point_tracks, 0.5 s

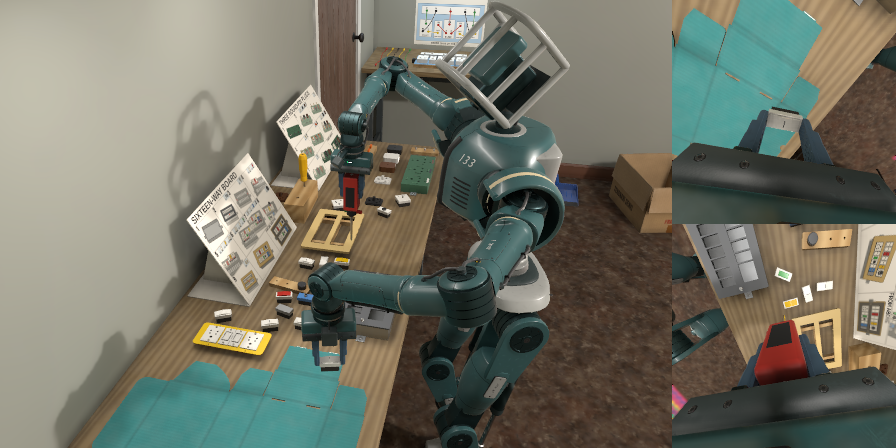R 45 -89 1636, 1 84 54, -97 -12 21, 42. L -13 290 1248, 2 85 53, 100 -4 4, 44. Base. Camera 1047, -2 -85 -53
0: (350.9, 153.0, 1.571)
1: (361.4, 192.7, 1.629)
2: (340.1, 190.3, 1.642)
10: (327.4, 314.8, 1.184)
11: (343.5, 356.5, 1.249)
12: (314.0, 358.0, 1.246)
base: (0.000, 0.000, 0.000)

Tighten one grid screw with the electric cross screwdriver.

0: (373.9, 171.5, 1.491)
1: (381.9, 212.3, 1.550)
2: (364.7, 210.4, 1.560)
10: (327.5, 315.0, 1.184)
11: (340.4, 356.8, 1.248)
12: (317.3, 358.0, 1.247)
